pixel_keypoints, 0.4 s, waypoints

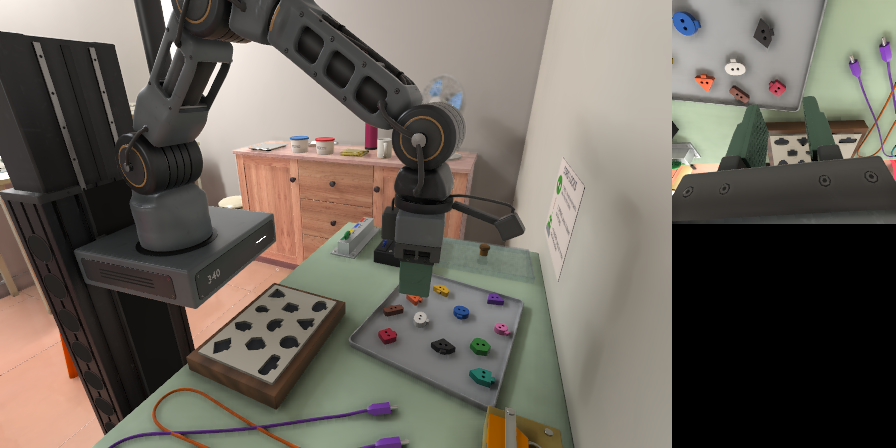R 109 72 448, 1 92 39, -30 37 -88, 37. Base. Camera 377, -2 -92 -39

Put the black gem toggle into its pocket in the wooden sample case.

R619541578609631567609669575 B500500500
